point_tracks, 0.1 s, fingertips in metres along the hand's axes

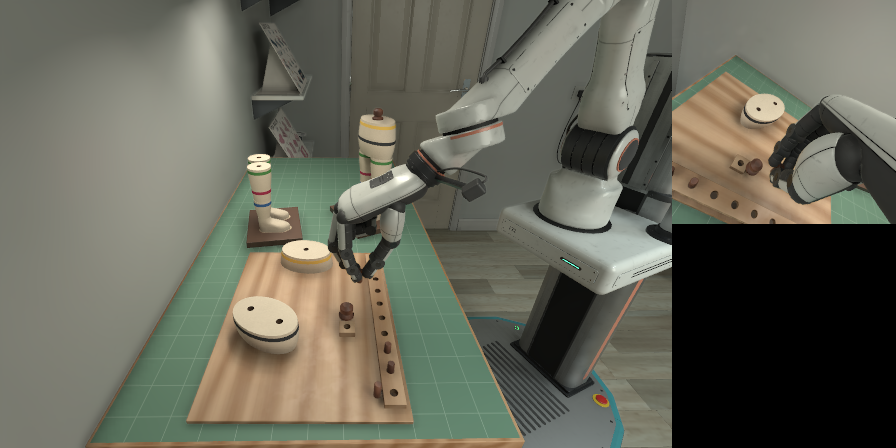R 46 80 612, -7 87 49, -100 -8 0, 0, tips 22 56 176, 34 75 178, 9 78 178, -14 59 80, -31 59 73. Base. Camera 492, 1 -87 -50
0: (368.7, 207.7, 0.553)
1: (366.2, 267.9, 0.612)
2: (355.1, 267.0, 0.612)
3 thumb: (0.022, 0.056, 0.176)
4 index: (0.034, 0.075, 0.178)
5 middle: (0.009, 0.078, 0.178)
6 ring: (-0.014, 0.059, 0.080)
7 little: (-0.031, 0.059, 0.073)
base: (0.000, 0.000, 0.000)

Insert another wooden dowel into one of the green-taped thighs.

0: (351.4, 184.5, 0.572)
1: (350.0, 244.7, 0.631)
2: (339.2, 243.7, 0.631)
3 thumb: (0.022, 0.063, 0.174)
4 index: (0.033, 0.071, 0.177)
5 middle: (0.008, 0.073, 0.176)
6 ring: (-0.014, 0.060, 0.080)
7 little: (-0.031, 0.060, 0.072)
